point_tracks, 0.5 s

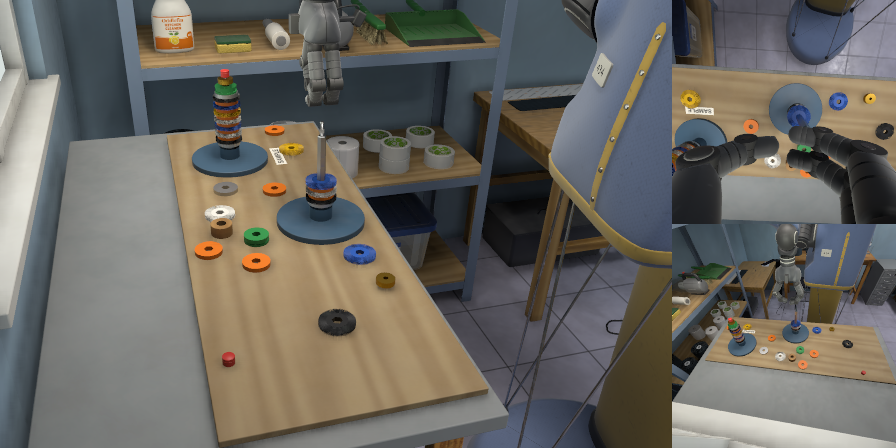R -34 -224 1207, -3 86 50, 27 49 -83, 9, tips 0 -17 160, 15 14 161, -15 14 162. Base. Camera 668, 2 -86 -51
0: (317.0, 31.8, 1.146)
1: (314.2, 96.1, 1.219)
2: (318.2, 101.6, 1.195)
3: (0.000, -0.017, 0.160)
4: (0.015, 0.014, 0.161)
5: (-0.015, 0.014, 0.162)
base: (0.000, 0.000, 0.000)

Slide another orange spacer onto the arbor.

0: (301.0, 37.2, 1.269)
1: (297.8, 91.7, 1.360)
2: (303.8, 103.9, 1.301)
3: (0.000, -0.038, 0.161)
4: (0.015, 0.036, 0.162)
5: (-0.015, 0.035, 0.162)
base: (0.000, 0.000, 0.001)
